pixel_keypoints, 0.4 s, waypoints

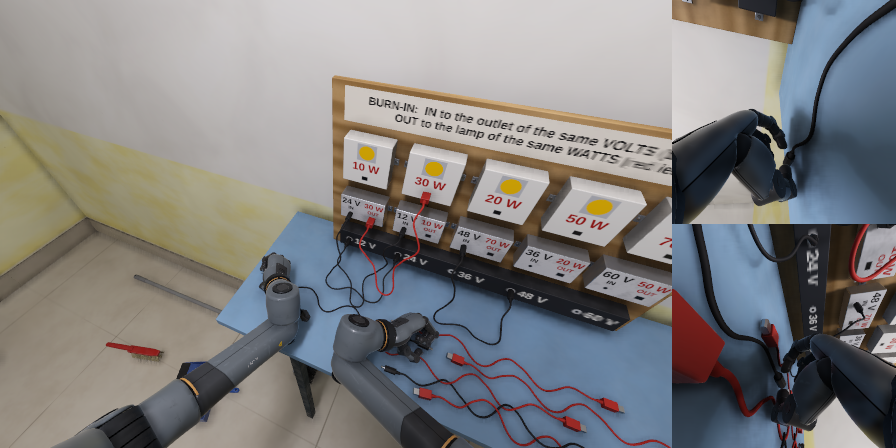R 214 294 710, 63 72 28, 61 -69 40, 12, tips 17 26 107, 26 67 109, 6 44 74, -13 40 66. L -197 145 852, -63 27 73, -26 82 -52, 12, tips 17 -27 107, 26 -67 109, 6 -44 74, -13 -40 67. Base. Camera 726, 0 -70 -72

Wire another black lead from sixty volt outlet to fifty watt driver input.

R558637509583694507591673511t501500500i500499500m500500499r500500500 L452567509429586506434567510t500500500i500499500m500500500r500500500 B500500500
